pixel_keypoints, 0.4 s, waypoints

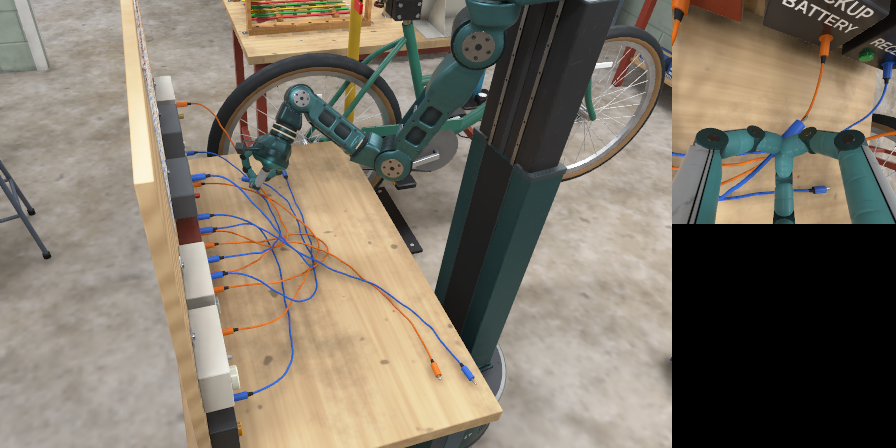R -208 -108 1380, -52 55 65, 5 -75 66, 1, tips 0 -10 137, 5 3 134, -9 5 138. Base. Camera 938, 5 -75 -66

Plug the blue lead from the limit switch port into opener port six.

R434387484407443470406438467t500508494i493496495m511494491
